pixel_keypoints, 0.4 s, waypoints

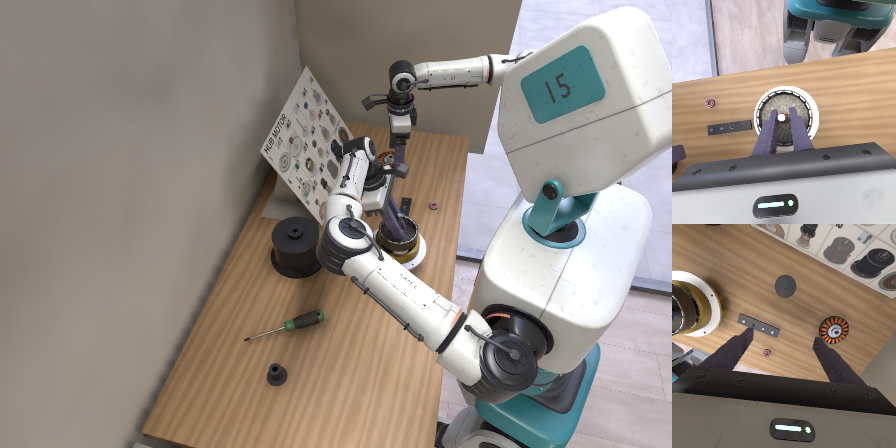R 169 -186 1338, 3 66 75, -1 -75 66, 112. L 160 14 1202, 43 67 61, -25 73 -63, 20. Base. Camera 1052, -4 -66 -75

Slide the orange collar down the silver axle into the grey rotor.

R561349500560424500556379500 L544461506559522503563499509
